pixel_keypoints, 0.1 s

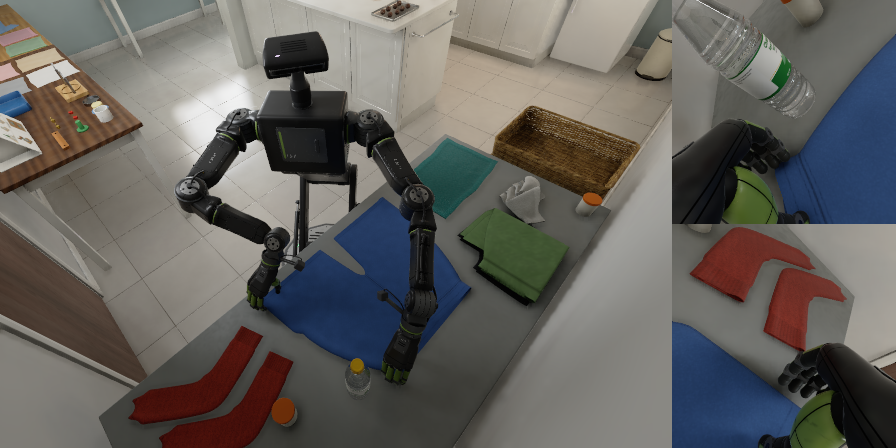R -214 244 1102, 6 63 78, -60 64 -48, 54, tips 15 12 125, 21 81 125, 4 82 125, -12 82 122, -27 84 109. L 169 392 953, 15 67 73, 59 -65 48, 55, tips 15 -12 124, 21 -81 125, 4 -82 125, -12 -83 122, -27 -84 110. Base. Camera 1822, -6 -63 -78

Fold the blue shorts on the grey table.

R425585506442597507425626503t500500500i500501500m500500500r500500500l499501500 L557682506565689507551726503t500500500i500500500m500500500r500500500 B500500500
